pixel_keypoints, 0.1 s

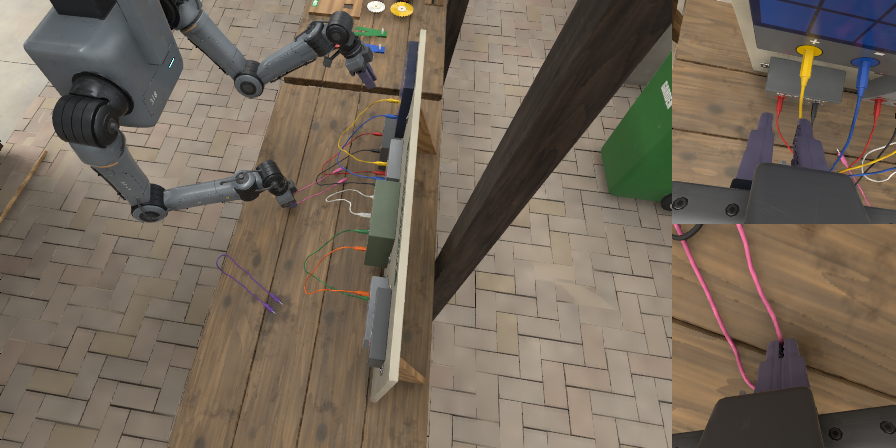R -154 -73 1423, 24 38 89, 36 82 -44, 3. L 113 -464 1309, 50 48 72, -16 87 -47, 21. Base. Camera 1242, 0 -48 -88

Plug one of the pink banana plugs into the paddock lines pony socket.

R432448496445469494446473498 L517243500 B500500500
